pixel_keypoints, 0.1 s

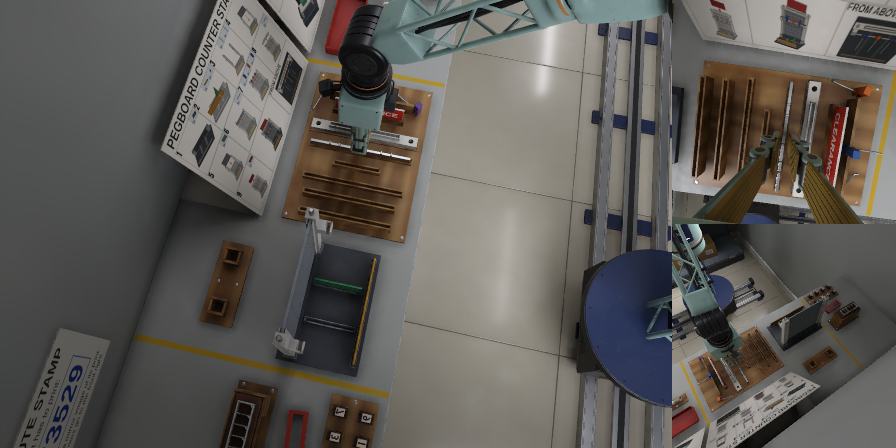R 55 -184 1157, 0 32 95, 22 -93 31, 17. Camera 1096, 0 -32 -95

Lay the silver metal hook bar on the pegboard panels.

R526338508522389507525368507
